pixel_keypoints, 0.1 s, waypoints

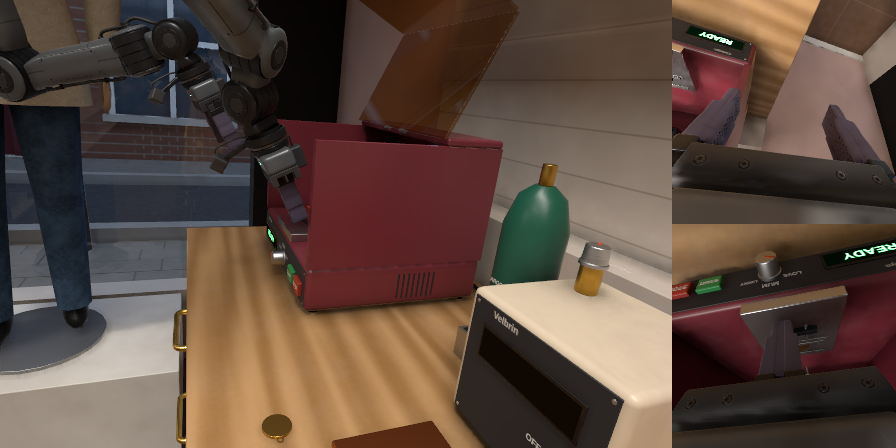R -67 -18 730, 32 86 41, -32 -31 90, 0. L -231 -182 880, 34 81 47, -44 -30 84, 94. Base. Camera 1220, 9 -95 -30

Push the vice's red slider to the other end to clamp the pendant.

R442387504470483504468479504 L365290500387367501398377501 B500500500
